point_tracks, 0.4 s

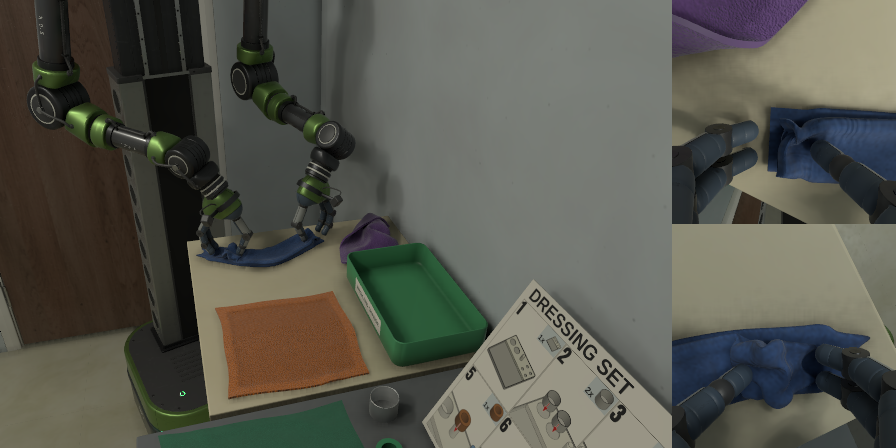R -259 56 1318, -3 86 50, -98 -13 16, 49, tips 0 -33 145, 12 32 146, -12 32 146. L -57 20 1391, -3 86 51, -71 34 -62, 40, tips 0 29 145, 12 -28 147, -12 -28 146. Base. Camera 1564, 2 -86 -50
0: (221.3, 202.0, 1.257)
1: (239.0, 248.9, 1.312)
2: (211.5, 245.0, 1.323)
3: (0.000, -0.033, 0.145)
4: (0.012, 0.032, 0.146)
5: (-0.012, 0.032, 0.146)
10: (312.5, 187.7, 1.330)
11: (303.2, 235.2, 1.372)
12: (320.9, 226.7, 1.409)
13: (0.000, 0.029, 0.145)
14: (0.012, -0.028, 0.147)
15: (-0.012, -0.028, 0.146)
base: (0.000, 0.000, 0.000)

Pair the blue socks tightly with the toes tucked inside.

0: (216.2, 198.5, 1.256)
1: (234.2, 245.6, 1.311)
2: (206.6, 241.7, 1.322)
3: (0.000, -0.034, 0.145)
4: (0.012, 0.033, 0.147)
10: (317.9, 174.0, 1.325)
11: (308.3, 222.1, 1.367)
12: (326.2, 213.8, 1.404)
13: (0.000, 0.030, 0.145)
14: (0.012, -0.027, 0.146)
